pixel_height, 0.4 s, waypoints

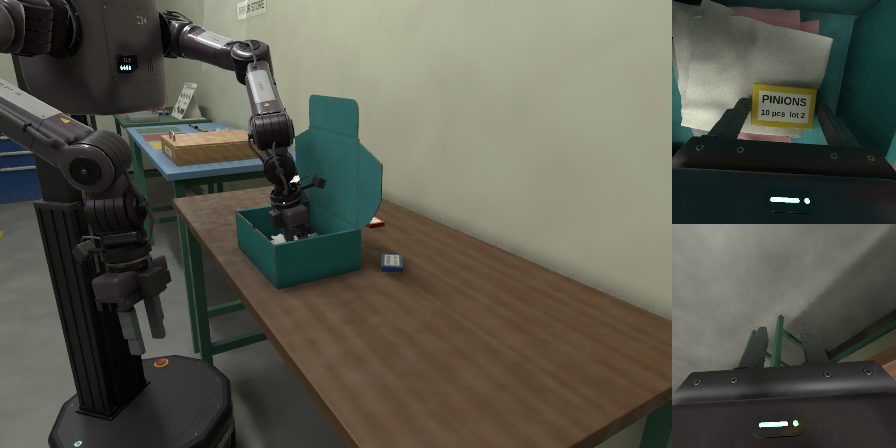R -295 403 615, 12 99 -9, 27 5 96, 40. L -87 408 978, 17 98 9, 46 0 -89, 85. Base. Camera 446, 0 33 94, 100 0 0

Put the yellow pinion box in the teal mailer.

L296235076500500500500 B500500500
